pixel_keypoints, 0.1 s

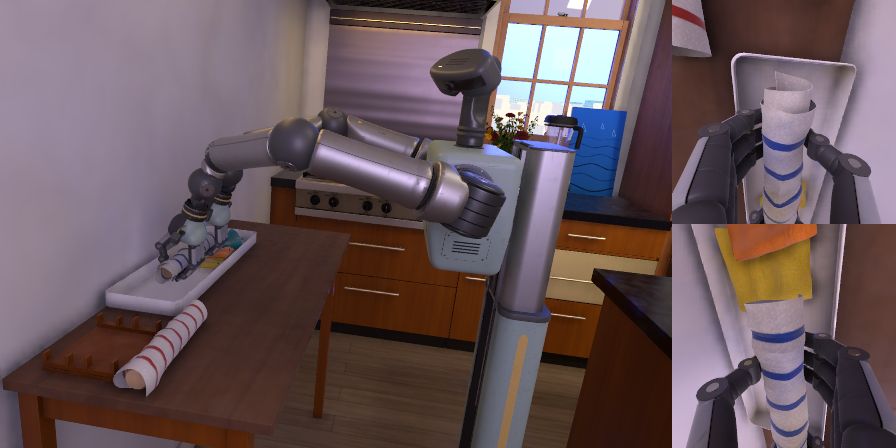R -379 64 1360, -39 87 29, 91 41 -2, 32, tips 0 -26 145, 23 23 147, 0 23 146, -23 23 147. L -400 109 1194, -40 87 30, -90 -43 2, 31, tips 0 27 145, 23 -23 147, 0 -22 147, -23 -22 147. Base. Camera 545, 8 -96 -27

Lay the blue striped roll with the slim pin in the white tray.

R373479501353528501364537501t500516495i500492498m500492498r500493498 L347503501324559500336569501t500484495i500508498m500509498r500509497 B500500500
